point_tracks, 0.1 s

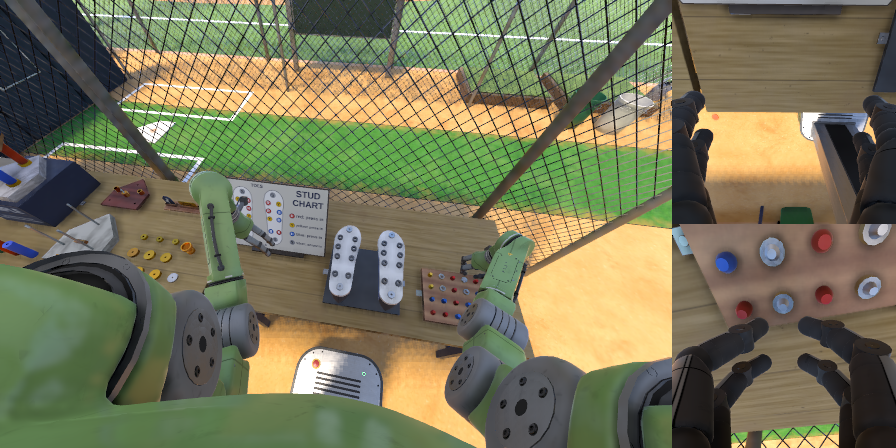R 527 181 873, 4 45 89, -95 -26 18, 24, tips 18 -20 147, 18 20 147, -18 20 147, -18 -20 147. L -281 65 711, 0 57 82, 98 15 -10, 126, tips 18 74 147, 18 -74 147, -18 -74 147, -18 74 147. Base. Camera 909, 0 -57 -83
0: (487.4, 259.9, 0.767)
1: (476.1, 271.1, 0.869)
2: (464.2, 267.7, 0.877)
3: (0.018, -0.020, 0.147)
4: (0.018, 0.020, 0.147)
5: (-0.018, 0.020, 0.147)
6: (-0.018, -0.020, 0.147)
10: (232.1, 221.9, 0.612)
11: (268.3, 247.1, 0.704)
12: (224.8, 239.9, 0.718)
13: (0.018, 0.074, 0.147)
14: (0.018, -0.074, 0.147)
15: (-0.018, -0.074, 0.147)
16: (-0.018, 0.074, 0.147)
base: (0.000, 0.000, 0.000)

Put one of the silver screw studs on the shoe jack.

0: (485.4, 261.6, 0.776)
1: (474.5, 272.3, 0.879)
2: (462.7, 268.8, 0.887)
10: (232.1, 221.9, 0.612)
11: (268.4, 247.0, 0.704)
12: (224.9, 239.9, 0.718)
